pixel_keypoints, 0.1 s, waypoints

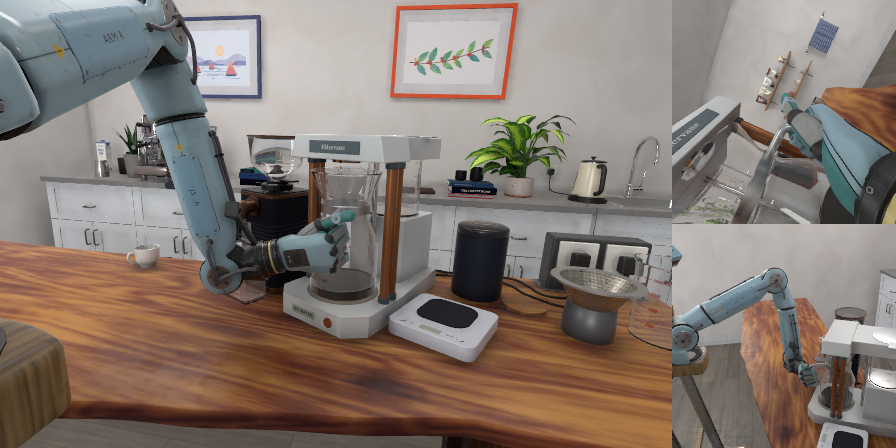R 29 -3 650, 74 -43 52, 63 18 -76, 0, tips 55 100 78, 23 46 55, 5 44 53, -12 42 47, -29 42 53. Camera 345, 3 -97 -22

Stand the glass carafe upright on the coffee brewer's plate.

R462544502511495501519499501t502499500i500499510m500500512r501498512l501501510
